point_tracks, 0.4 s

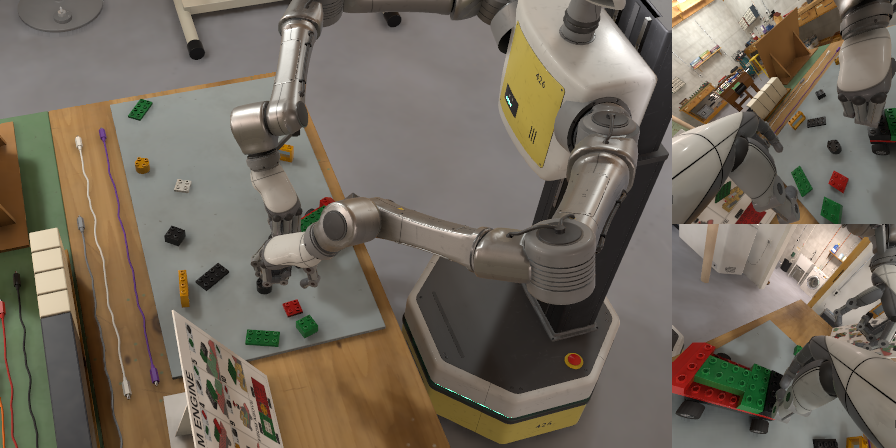R -102 12 1870, -4 66 75, 46 68 -57, 0, tips 18 41 123, 19 60 124, 7 47 80, -11 44 71. L -92 102 1690, -4 64 76, 99 14 -6, 34, tips 14 -16 126, 17 -86 127, 7 -47 80, -11 -44 71. Base. Camera 1518, 4 -65 -76
0: (284.6, 188.1, 1.779)
1: (282.2, 225.6, 1.875)
2: (286.5, 232.5, 1.864)
3: (0.018, 0.041, 0.123)
4: (0.019, 0.060, 0.124)
5: (0.007, 0.047, 0.080)
6: (-0.011, 0.044, 0.071)
10: (284.5, 237.4, 1.598)
11: (299.2, 281.4, 1.688)
12: (269.7, 277.1, 1.691)
13: (0.014, -0.016, 0.126)
14: (0.017, -0.086, 0.127)
15: (0.007, -0.047, 0.080)
16: (-0.011, -0.044, 0.071)
base: (0.000, 0.000, 0.000)

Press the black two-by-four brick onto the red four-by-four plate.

0: (284.9, 189.3, 1.780)
1: (281.7, 226.6, 1.876)
2: (288.0, 232.5, 1.867)
5: (0.006, 0.047, 0.080)
10: (284.8, 237.7, 1.598)
11: (299.4, 281.6, 1.688)
12: (270.0, 277.4, 1.691)
13: (0.014, -0.015, 0.126)
